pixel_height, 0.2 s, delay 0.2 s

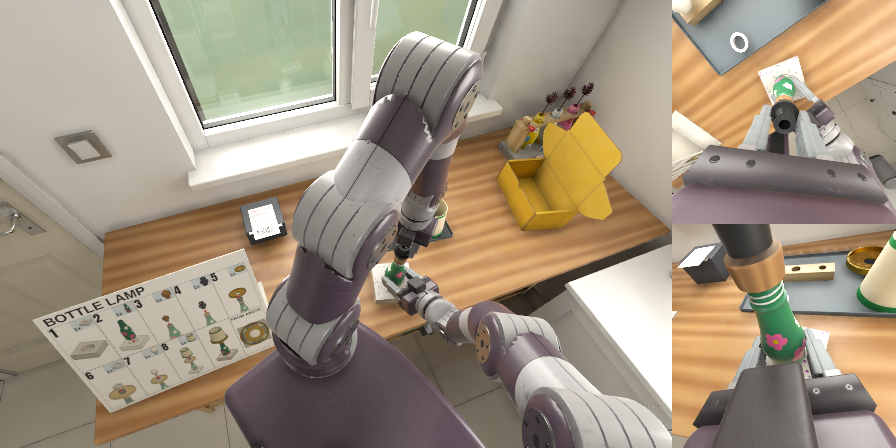R 164 830 385, -45 47 76, 86 0 51, 55. L 161 678 389, 0 100 1, 89 0 -45, 36. Base. Head 50 56. Camera 901, 0 83 56, 100 0 0

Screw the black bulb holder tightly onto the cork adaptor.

R394275071500500500488 L403246223500417500500 B500500500
